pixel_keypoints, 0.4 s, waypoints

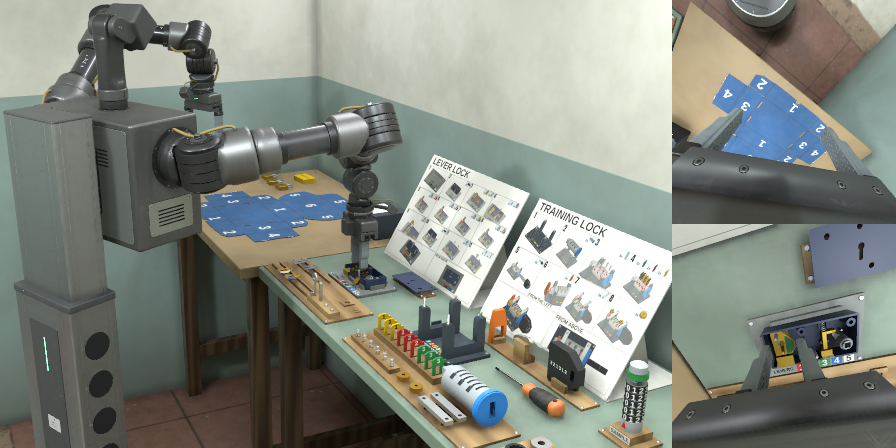R 60 93 2152, 0 95 31, 41 28 -86, 35. L -380 -261 2452, 0 95 31, -77 -20 61, 110. Base. Camera 1609, 0 -95 -31

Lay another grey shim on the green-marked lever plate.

R518471498514534496521542499 L367303500 B500500500
